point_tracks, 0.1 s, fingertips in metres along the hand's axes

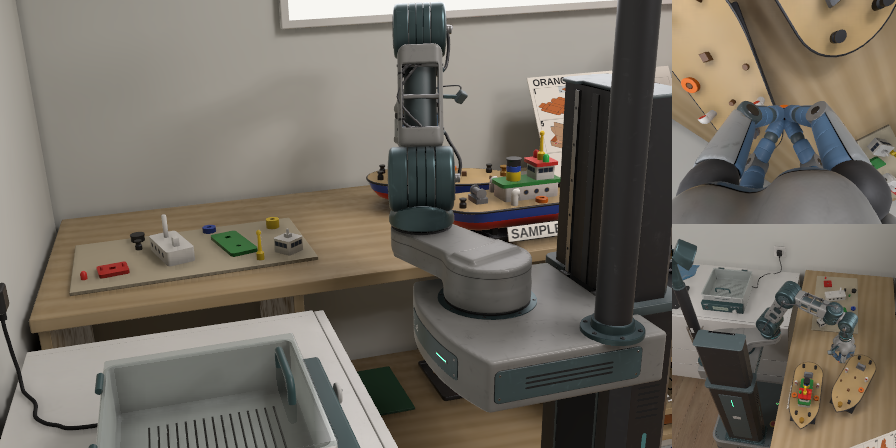R 187 -155 1683, 4 94 32, -93 15 -32, 4, tips 0 -12 158, 12 0 159, 0 12 159, -11 0 159. Base. Camera 557, -4 -94 -32
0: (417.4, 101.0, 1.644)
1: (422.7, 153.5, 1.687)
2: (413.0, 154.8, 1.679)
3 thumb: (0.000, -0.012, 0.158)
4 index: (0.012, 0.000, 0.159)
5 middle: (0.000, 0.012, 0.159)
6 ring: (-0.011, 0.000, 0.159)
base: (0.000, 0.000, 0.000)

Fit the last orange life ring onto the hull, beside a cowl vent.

0: (438.5, 102.6, 1.665)
1: (442.5, 154.6, 1.706)
2: (434.3, 155.5, 1.702)
3 thumb: (0.000, -0.005, 0.155)
4 index: (0.001, 0.000, 0.154)
5 middle: (0.000, 0.001, 0.154)
6 ring: (0.001, 0.000, 0.153)
